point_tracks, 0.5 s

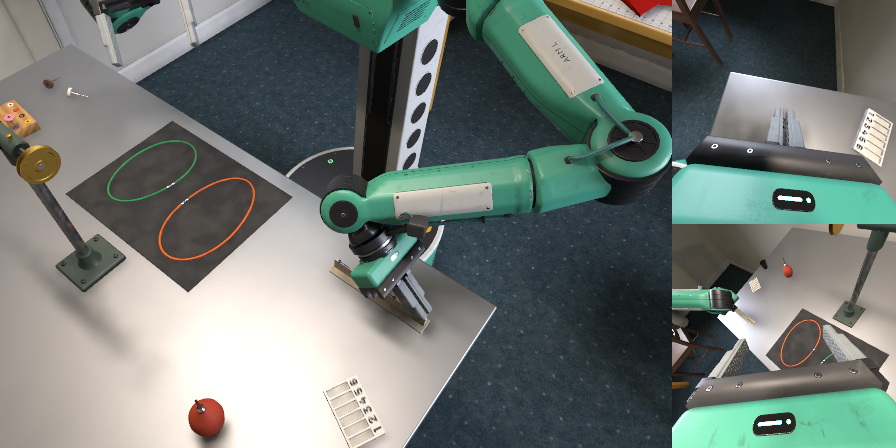R -273 -265 759, 24 97 7, -97 24 4, 110. L 132 132 790, 56 78 28, -62 62 -49, 4. Camera 757, 1 -60 -80
0: (131.3, -34.1, 0.750)
1: (194.6, 35.4, 0.756)
2: (111.8, 57.4, 0.761)
10: (378.4, 248.9, 0.757)
11: (415.3, 313.3, 0.784)
12: (423.7, 302.4, 0.796)

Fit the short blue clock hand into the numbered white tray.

0: (131.3, -34.2, 0.750)
1: (194.5, 35.1, 0.756)
2: (111.7, 57.2, 0.762)
10: (380.5, 239.9, 0.736)
11: (404.6, 316.0, 0.752)
12: (417.7, 307.5, 0.762)
